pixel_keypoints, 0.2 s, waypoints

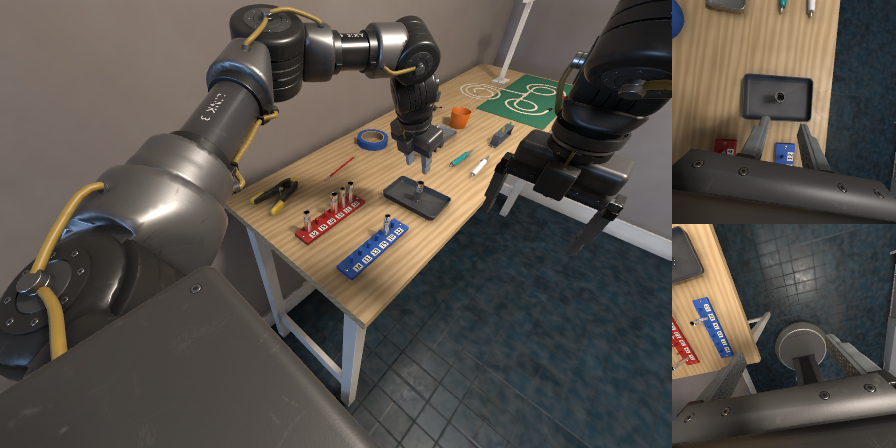R 279 -1 431, 0 70 71, 72 50 -49, 110. L 202 -148 732, 27 50 82, 62 56 -55, 39. Camera 572, 0 -70 -71

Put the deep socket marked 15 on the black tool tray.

R738389500 L577341455590409460570393462
